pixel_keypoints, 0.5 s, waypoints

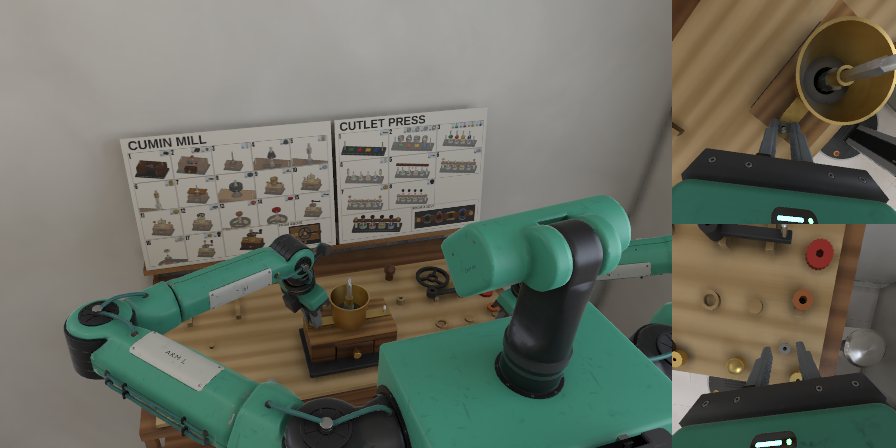R 409 236 1248, -14 69 71, 86 -28 44, 35. L -52 214 1166, 18 72 67, 69 40 -61, 18. Camera 932, 0 -84 -55

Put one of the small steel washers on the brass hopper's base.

R686603503 L464589501484647498469631504
